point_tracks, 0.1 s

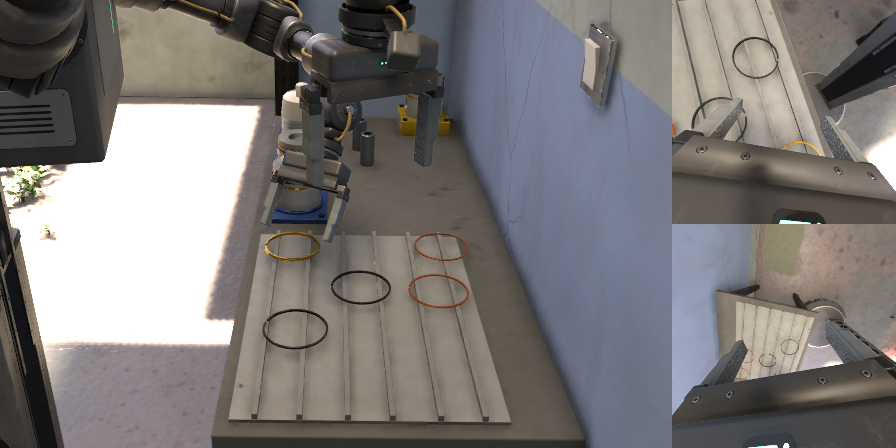R 35 -61 730, -2 88 47, -90 19 -39, 110. L -65 4 1239, -30 95 -11, -88 -23 42, 110. Base. Camera 700, 2 -88 -47
0: (375.2, 39.9, 0.673)
1: (426.1, 151.1, 0.755)
2: (309.9, 171.7, 0.704)
10: (318.0, 158.7, 1.253)
11: (264.1, 217.0, 1.266)
12: (330.4, 234.6, 1.212)
base: (0.000, 0.000, 0.000)

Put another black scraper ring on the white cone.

0: (374.9, 39.5, 0.673)
1: (425.9, 150.6, 0.755)
2: (309.6, 171.4, 0.704)
10: (323.0, 177.1, 1.201)
11: (266.0, 233.9, 1.229)
12: (327.8, 258.1, 1.161)
